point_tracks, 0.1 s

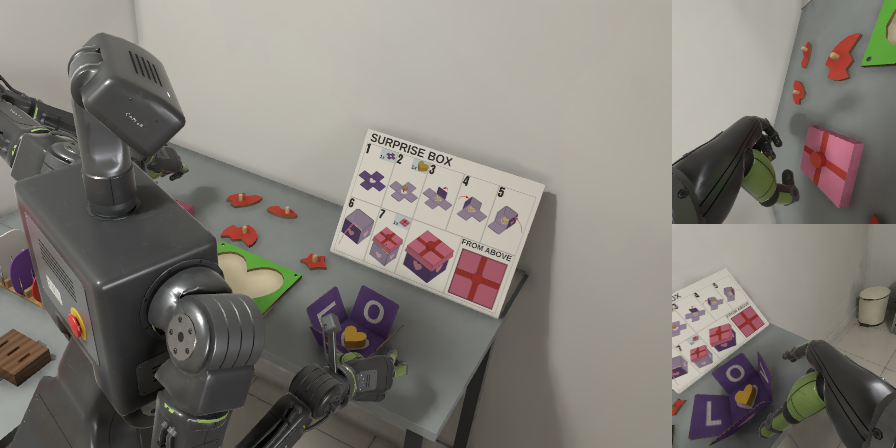R 53 242 1293, -10 -3 99, 99 7 11, 96, tips 15 -12 123, 24 101 126, 6 106 125, -10 40 66, -21 40 59. L -416 -98 1700, -34 45 82, -80 31 -51, 23, tips 16 -21 106, 17 -73 108, 6 -43 75, -10 -40 66, -21 -39 60. Base. Camera 1040, 5 -81 -58
0: (374.9, 372.2, 1.174)
1: (332.5, 354.7, 1.287)
2: (395.7, 358.1, 1.300)
3: (0.015, -0.012, 0.123)
4: (0.024, 0.101, 0.126)
5: (0.006, 0.106, 0.125)
6: (-0.010, 0.040, 0.066)
7: (-0.021, 0.040, 0.059)
10: (167.6, 155.1, 1.602)
11: (151.8, 184.5, 1.690)
12: (168.4, 179.4, 1.711)
13: (0.016, -0.021, 0.106)
14: (0.017, -0.073, 0.108)
15: (0.006, -0.043, 0.075)
16: (-0.010, -0.040, 0.066)
17: (-0.021, -0.039, 0.060)
base: (0.000, 0.000, 0.000)

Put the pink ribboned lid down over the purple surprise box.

4: (0.024, 0.106, 0.124)
5: (0.006, 0.107, 0.125)
6: (-0.010, 0.040, 0.065)
10: (167.6, 155.1, 1.602)
11: (150.6, 184.9, 1.688)
12: (169.6, 179.0, 1.713)
13: (0.017, -0.016, 0.115)
14: (0.015, -0.081, 0.118)
